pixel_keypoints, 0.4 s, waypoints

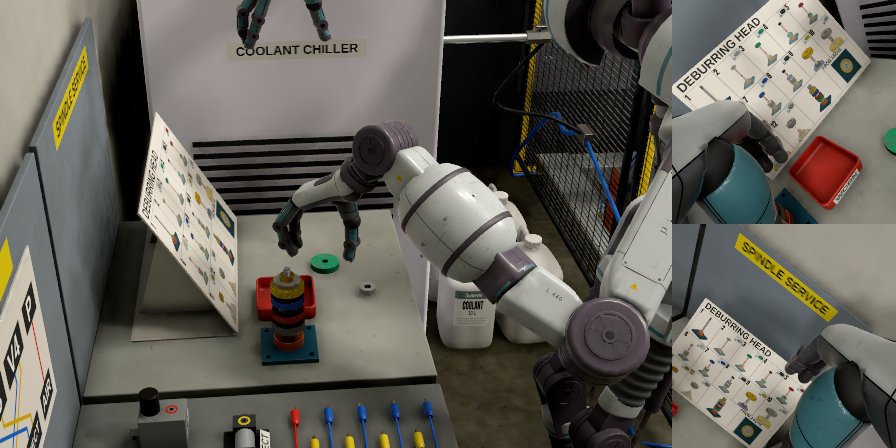R -92 -350 1735, 0 86 51, -97 12 -21, 119, tips 21 -14 152, 30 130 154, 6 130 155. L -25 39 1638, 0 86 51, 95 16 -27, 78, tips 21 -9 153, 30 -107 155, 5 -107 155. Camera 1033, 0 -86 -51

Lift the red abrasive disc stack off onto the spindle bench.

R449132500 L455433455485534457427522456t500500500i500500500m500500500
